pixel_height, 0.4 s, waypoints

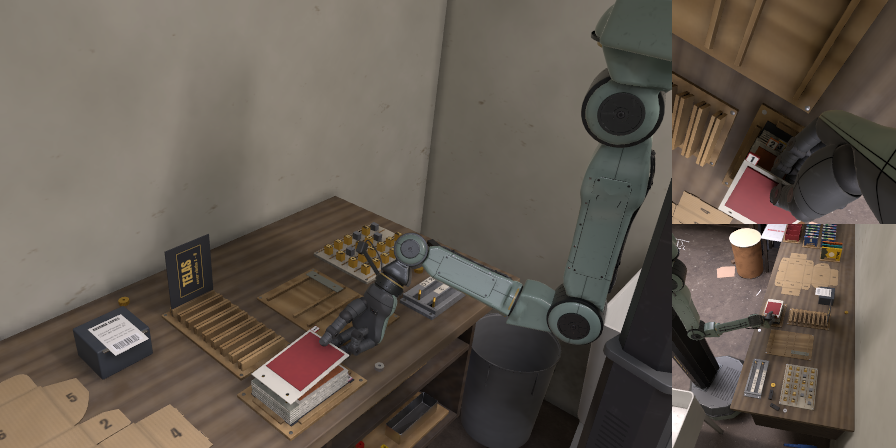R 10 819 982, -77 18 -61, 13 98 13, 0, tips 19 47 148, 31 66 150, 8 66 149, -13 51 67. Base. Camera 899, 2 48 88, 100 -3 0

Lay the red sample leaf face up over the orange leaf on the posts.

R326342079502501498500t502519493i498491497m499492496r500500500 B500500500
